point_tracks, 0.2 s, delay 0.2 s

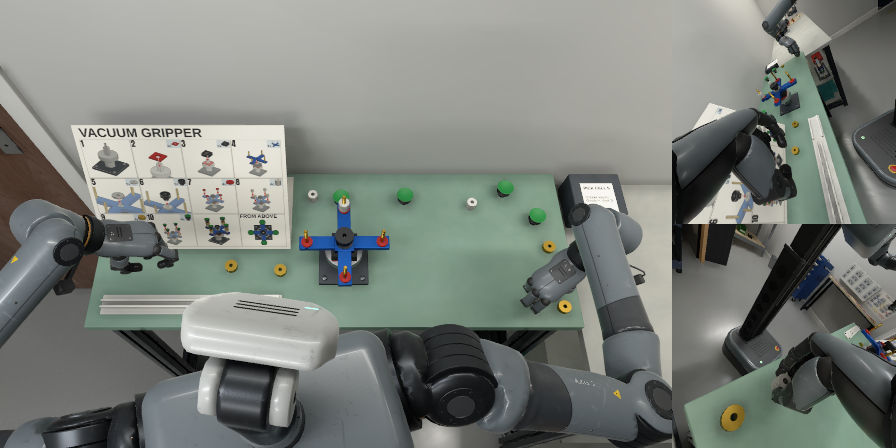R 428 161 1143, 1 44 90, -87 45 -22, 13, tips 17 31 124, 25 63 125, 6 59 125, -13 40 61. L -340 77 1006, 0 46 89, -94 30 -15, 13, tips 17 -26 108, 26 -67 109, 6 -44 75, -13 -41 66. Camera 1141, 0 -45 -89
0: (560.8, 280.1, 1.035)
1: (546.0, 296.2, 1.147)
2: (533.6, 303.8, 1.140)
3: (0.017, 0.031, 0.124)
4: (0.025, 0.063, 0.125)
5: (0.006, 0.059, 0.125)
6: (-0.013, 0.040, 0.061)
10: (128.3, 236.0, 0.900)
11: (141.3, 267.4, 1.004)
12: (159.0, 261.8, 1.009)
13: (0.017, -0.026, 0.108)
14: (0.026, -0.067, 0.109)
15: (0.006, -0.044, 0.075)
16: (-0.013, -0.041, 0.066)

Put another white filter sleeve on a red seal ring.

0: (521.0, 255.4, 0.982)
1: (506.9, 276.4, 1.092)
2: (498.7, 281.2, 1.088)
3: (0.018, 0.044, 0.119)
4: (0.024, 0.056, 0.123)
5: (0.006, 0.053, 0.122)
6: (-0.013, 0.041, 0.058)
10: (127.8, 236.2, 0.900)
11: (140.9, 267.5, 1.004)
12: (158.7, 262.0, 1.009)
15: (0.006, -0.043, 0.074)
